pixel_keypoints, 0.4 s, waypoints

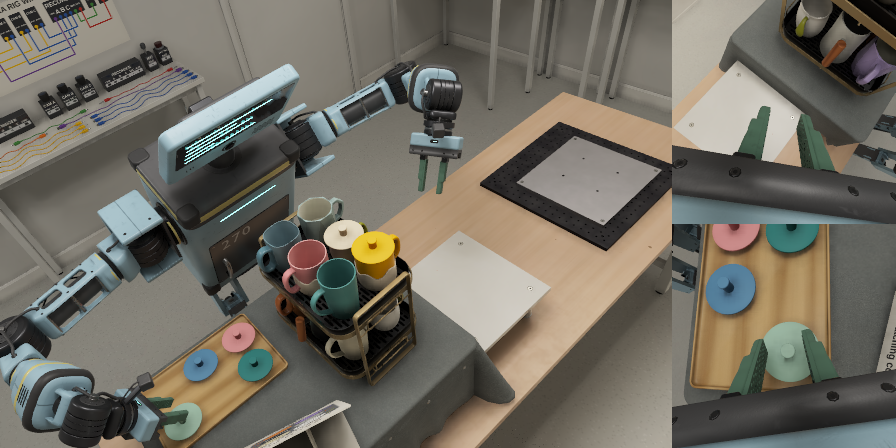R -341 390 1055, 47 22 85, 78 35 -52, 40. L 220 -85 1165, -9 97 22, -90 -17 39, 31. Base. Camera 1237, -16 -70 -69

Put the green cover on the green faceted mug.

R300794524336773521353796522 L600366500 B500500500
